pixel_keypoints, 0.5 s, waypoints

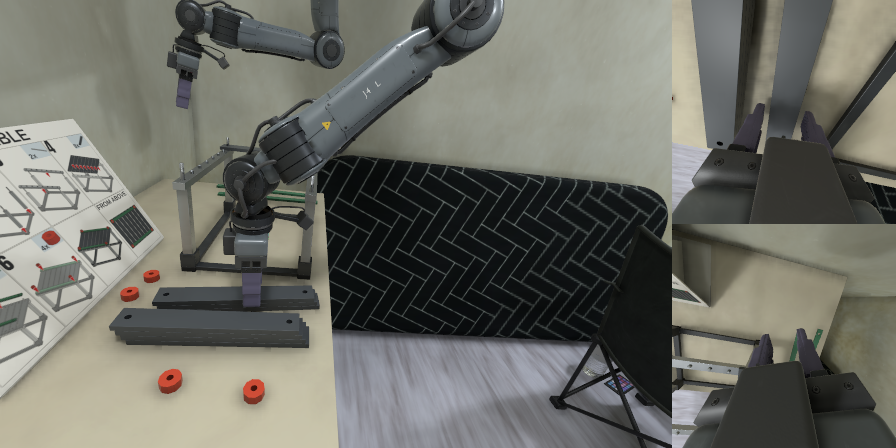R -429 -341 841, -33 86 38, -42 -50 76, 36. L -151 117 548, -11 91 40, -18 -42 89, 54. Base. Camera 381, 12 -91 -40

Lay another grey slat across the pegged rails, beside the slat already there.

R353248500 L417506500417589458416599546
